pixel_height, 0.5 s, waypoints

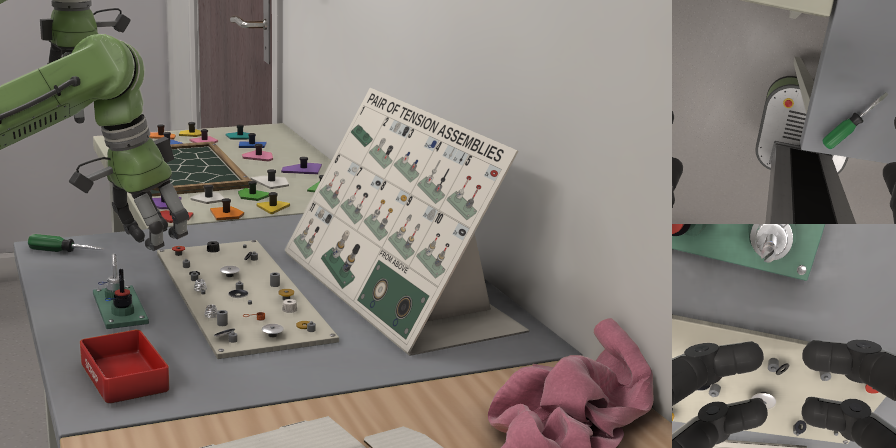R -236 514 1418, 20 97 14, -57 1 82, 20, tips 18 -18 131, 18 18 131, -18 18 131, -18 -18 131. L -401 386 1689, -1 100 0, 48 0 -88, 126, tips 18 74 147, 18 -74 147, -18 -74 147, -18 74 147. Base. Camera 587, 1 32 95, 100 -2 0

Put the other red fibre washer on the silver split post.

R184233044501500500499t500500500i500500500m500500500r500500500 L077103201 B500500500
